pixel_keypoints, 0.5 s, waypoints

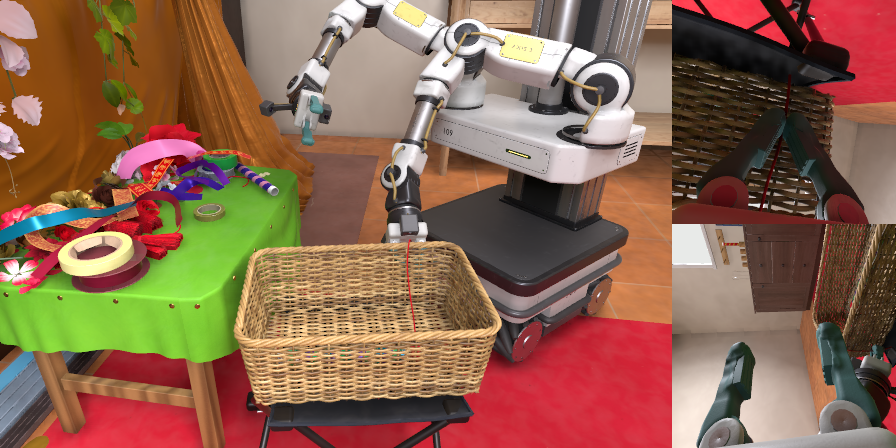R -46 -190 937, 13 54 -83, -27 83 49, 50. L 137 88 905, 4 91 -41, 100 -3 4, 0. Camera 847, -1 -89 -46

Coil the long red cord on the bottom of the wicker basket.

R470319500480324500471375500 L580403441579496455569493454
